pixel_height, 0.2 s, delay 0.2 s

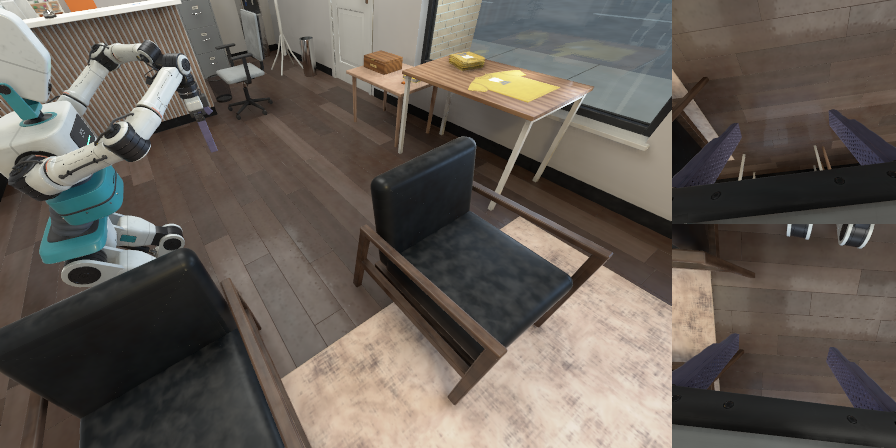R -513 506 960, 0 100 0, -47 0 88, 128. L -623 491 1249, 36 90 23, -55 0 84, 128. Base. Camera 752, -5 72 69, 100 7 0

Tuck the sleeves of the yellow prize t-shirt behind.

R209139246500500500500 L203105261 B607500498
